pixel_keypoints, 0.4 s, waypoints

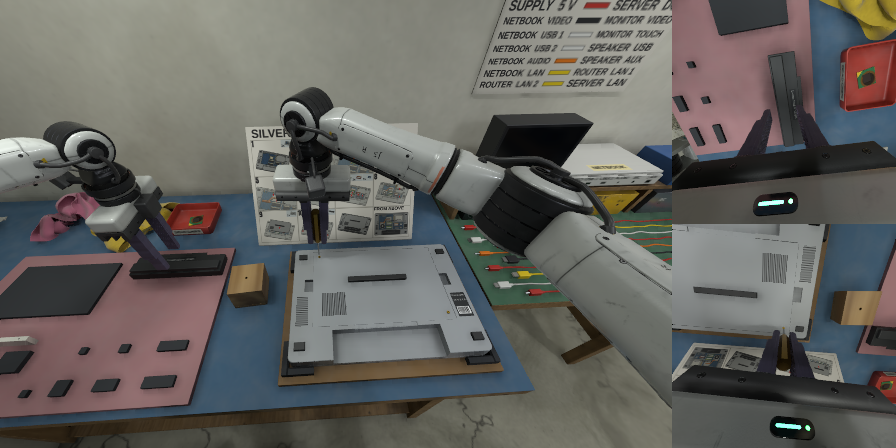R -40 27 533, 0 71 71, -100 0 0, 17. L -377 67 546, 0 71 71, -6 -71 71, 46. Base. Head 0 45. Camera 1335, 0 -71 -71

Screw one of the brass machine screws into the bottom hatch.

R478452502484513512478521491 L300485499337527500325562500 B500500500
